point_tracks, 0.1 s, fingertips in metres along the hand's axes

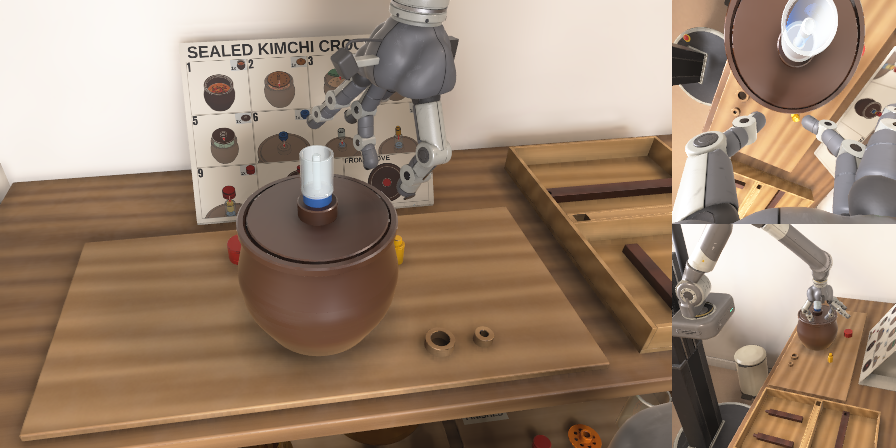R 65 -71 674, -11 82 56, -56 -52 65, 49, tips 0 -37 176, 30 125 157, 0 35 178, -30 123 158. Base. Camera 1444, 0 -79 -61
0: (405.9, 68.8, 0.607)
1: (406.1, 178.0, 0.652)
2: (371.0, 152.4, 0.697)
3 thumb: (0.000, -0.037, 0.176)
4 index: (0.030, 0.125, 0.157)
5 middle: (0.000, 0.035, 0.178)
6 ring: (-0.030, 0.123, 0.158)
base: (0.000, 0.000, 0.000)

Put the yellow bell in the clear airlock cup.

0: (421.6, 77.3, 0.665)
1: (419.7, 178.4, 0.704)
2: (381.0, 156.9, 0.745)
4 index: (0.030, 0.124, 0.157)
5 middle: (0.000, 0.036, 0.178)
6 ring: (-0.030, 0.124, 0.158)
